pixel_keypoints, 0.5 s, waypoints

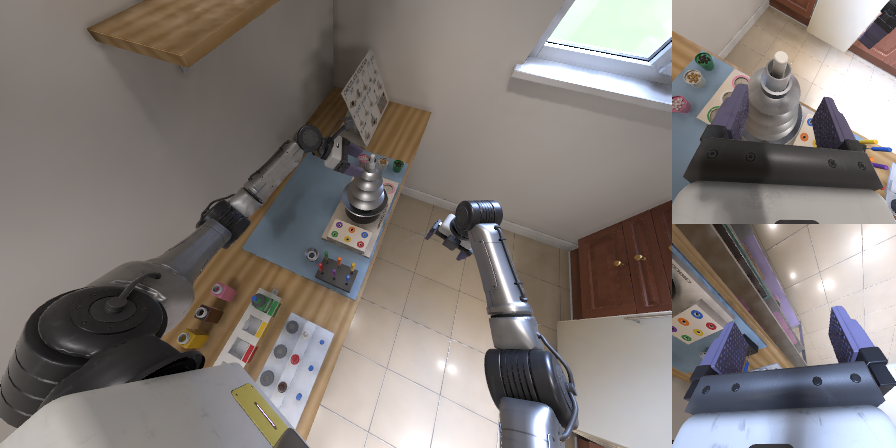R 335 60 683, 0 47 88, 77 57 -30, 94. L 67 -199 718, 87 26 42, -3 88 -47, 74. Base. Camera 1662, 0 -47 -88

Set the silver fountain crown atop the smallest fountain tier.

R628501500 L468458563489502598494468592 B500500500
